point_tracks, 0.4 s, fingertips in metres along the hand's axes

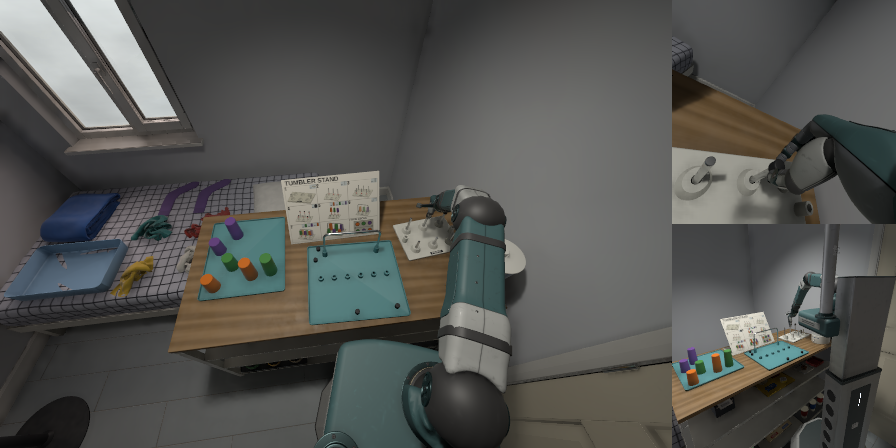R 419 -44 1095, 0 60 80, 33 -75 57, 5, tips 16 32 125, 16 60 126, 7 45 63. Base. Camera 959, 0 -61 -79
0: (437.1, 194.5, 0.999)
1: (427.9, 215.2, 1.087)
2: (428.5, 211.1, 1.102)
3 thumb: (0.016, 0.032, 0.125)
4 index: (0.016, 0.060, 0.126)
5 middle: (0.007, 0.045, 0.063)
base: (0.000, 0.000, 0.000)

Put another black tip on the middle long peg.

0: (437.1, 194.5, 0.999)
1: (427.8, 215.5, 1.086)
2: (428.5, 210.9, 1.103)
3 thumb: (0.016, 0.029, 0.125)
4 index: (0.015, 0.063, 0.126)
